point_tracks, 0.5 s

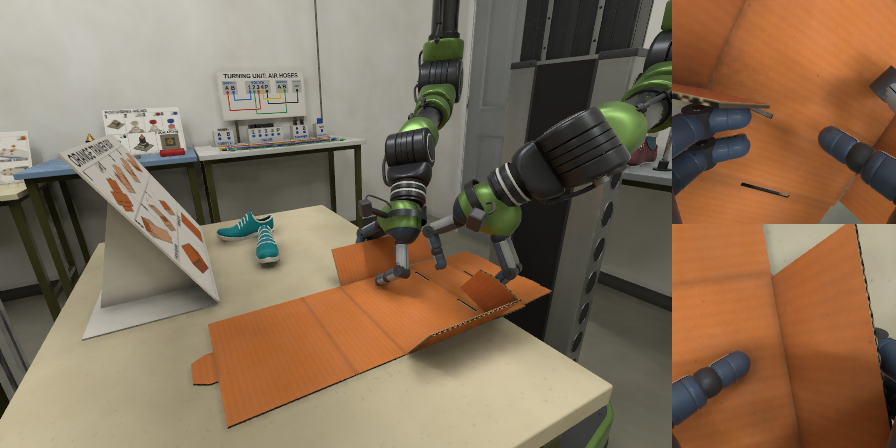R 61 92 611, -43 85 30, -34 -46 82, 45, tips 0 -31 129, 12 30 131, -12 30 130. L 189 84 520, -23 91 35, -75 -40 52, 45, tips 0 32 130, 12 -30 131, -12 -30 131. Base. Camera 1086, -5 -94 -34
0: (400.8, 216.9, 0.576)
1: (376.3, 284.1, 0.585)
2: (361.2, 263.4, 0.638)
3: (0.000, -0.031, 0.129)
4: (0.012, 0.030, 0.131)
5: (-0.012, 0.030, 0.130)
10: (487.1, 205.9, 0.478)
11: (437.8, 267.7, 0.537)
12: (477.1, 287.8, 0.503)
13: (0.000, 0.032, 0.130)
14: (0.012, -0.030, 0.131)
15: (-0.012, -0.030, 0.131)
base: (0.000, 0.000, 0.000)

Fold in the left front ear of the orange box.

0: (401.1, 220.7, 0.578)
1: (377.7, 289.1, 0.585)
2: (360.3, 264.3, 0.646)
3: (0.000, -0.042, 0.133)
10: (495.7, 180.6, 0.418)
11: (437.1, 252.6, 0.493)
12: (512.1, 286.4, 0.413)
13: (0.000, 0.052, 0.146)
14: (0.012, -0.061, 0.149)
15: (-0.012, -0.051, 0.147)
base: (0.000, 0.000, 0.001)
